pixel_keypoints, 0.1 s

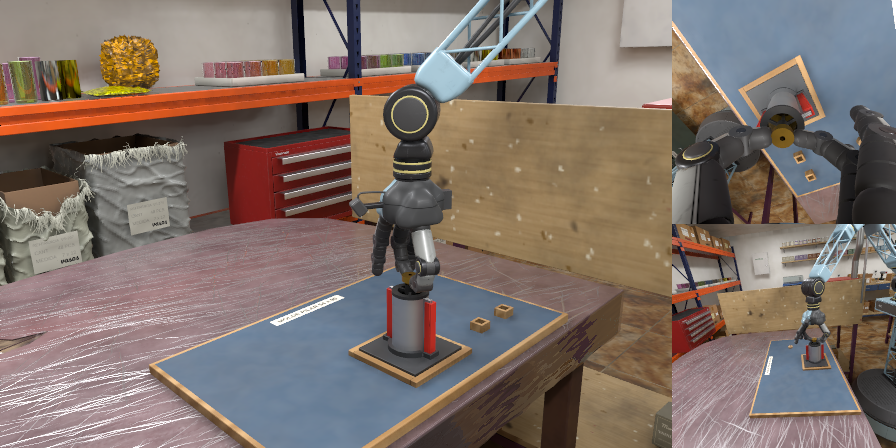R 125 96 972, 3 96 28, -22 -26 94, 22, tips 0 -25 157, 30 95 176, 0 20 160, -30 95 176. Base. Camera 523, -3 -96 -29

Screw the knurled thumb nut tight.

R575481497574591505575582491t500505498i500500500m500490495r500500500 B500500500
